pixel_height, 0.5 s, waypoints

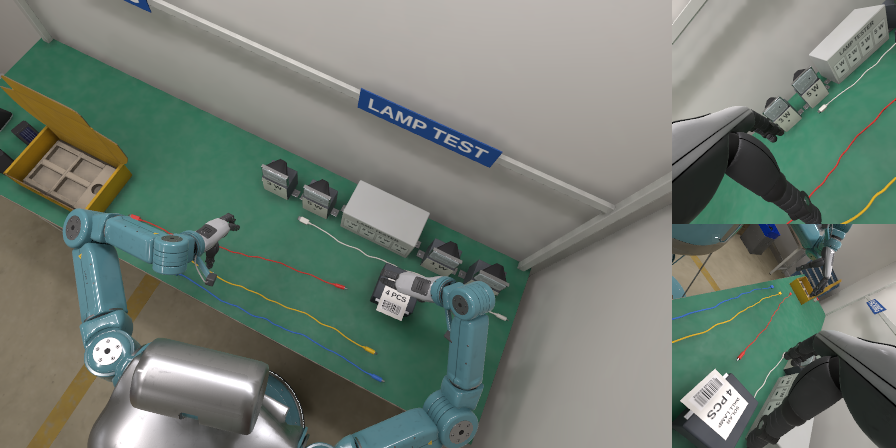R 241 1044 235, 8 97 22, -93 0 37, 96, tips 15 -12 123, 21 106 124, 4 106 125. L -219 1064 341, 0 100 -1, -45 -1 -89, 96, tips 15 12 123, 21 -106 124, 4 -106 125. Base. Camera 1289, 6 93 35, 100 -6 0

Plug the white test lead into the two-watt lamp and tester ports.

R400293177501500499500 L228252146498500501500 B500500500
